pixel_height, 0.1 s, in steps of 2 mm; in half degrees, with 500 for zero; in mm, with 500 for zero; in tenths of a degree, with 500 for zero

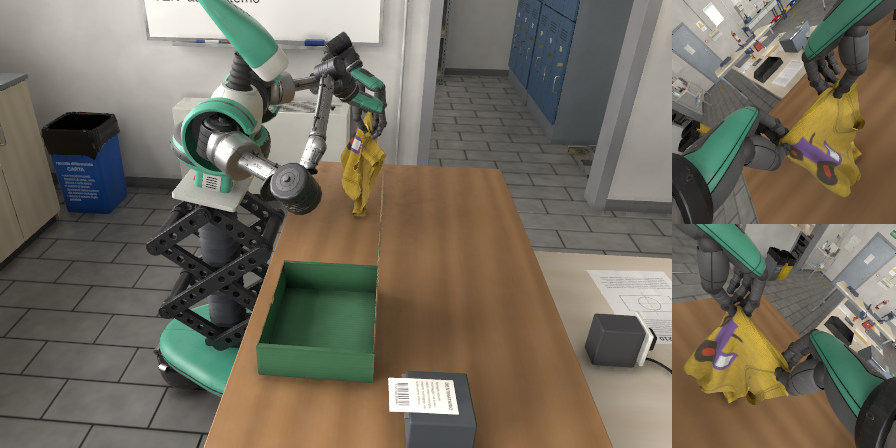R 91 524 1434, 5 99 11, 95 -8 29, 0, tips 19 45 121, 21 61 126, 4 59 126, -12 52 121, -28 54 109. L 104 519 1564, 5 99 -12, -88 10 46, 0, tips 15 -47 120, 23 -58 126, 3 -56 125, -12 -50 121, -28 -52 109. Base. Camera 1597, 0 49 87, 100 -1 0

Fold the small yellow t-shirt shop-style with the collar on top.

R368129539500500498499t498512495i500484494m500493497r500500500l500500500 L370112541500500500500t506471481i496526487m502511494r500500500l500500500 B500500500
